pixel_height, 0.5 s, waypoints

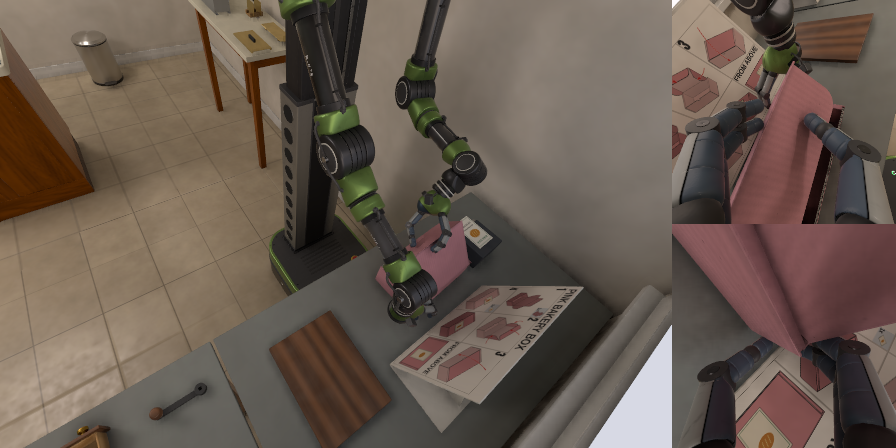R 340 834 322, 64 75 18, 72 -67 20, 24, tips 0 -21 145, 12 20 147, -12 20 146. L 324 690 465, -18 57 -80, -76 43 48, 44, tips 0 31 145, 12 -30 147, -12 -30 146. Base. Camera 887, 9 80 60, 99 -11 0

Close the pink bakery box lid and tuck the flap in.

R420313053500500500499t500500500i500499500m500500500 L423249177508500505499t500499500i500500500m500501500 B500500500
